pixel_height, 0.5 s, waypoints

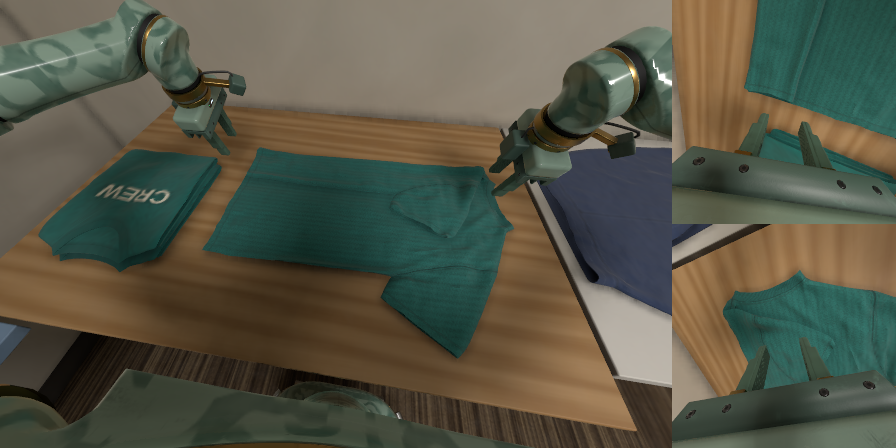R 322 317 336, 4 97 26, -14 26 -96, 43. L -249 315 460, 4 96 29, -13 29 -95, 43. Base. Head 9 54. Camera 448, 0 81 58, 100 0 0

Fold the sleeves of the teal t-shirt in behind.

R488266116470500504500 L198192118475500503500 B500500500
